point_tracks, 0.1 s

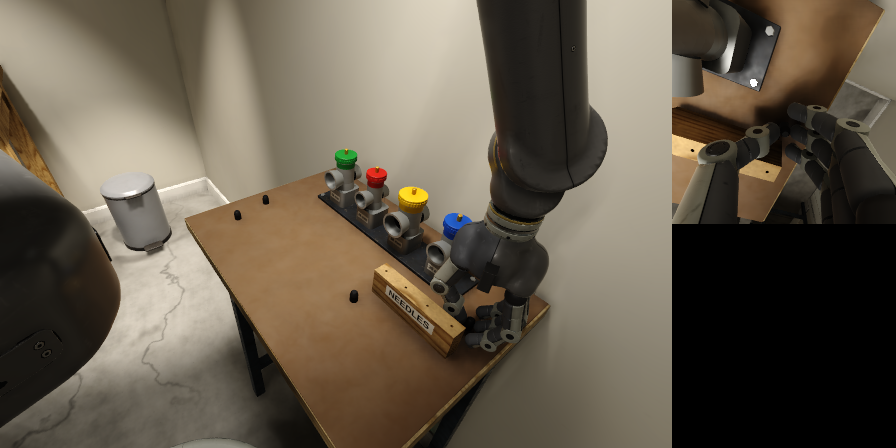R 206 143 509, -2 80 61, 83 35 -43, 12, tips 0 -17 175, 30 13 177, 0 18 178, -30 13 177. Camera 458, 3 -79 -61
0: (493.9, 259.5, 0.436)
1: (459.6, 311.9, 0.516)
2: (480.6, 321.7, 0.502)
3: (0.000, -0.017, 0.175)
4: (0.030, 0.013, 0.177)
5: (0.000, 0.018, 0.178)
6: (-0.030, 0.013, 0.177)

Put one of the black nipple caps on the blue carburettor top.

0: (502.5, 228.3, 0.413)
1: (469.5, 291.2, 0.488)
2: (484.0, 295.3, 0.483)
3: (0.000, -0.014, 0.174)
5: (0.000, 0.015, 0.177)
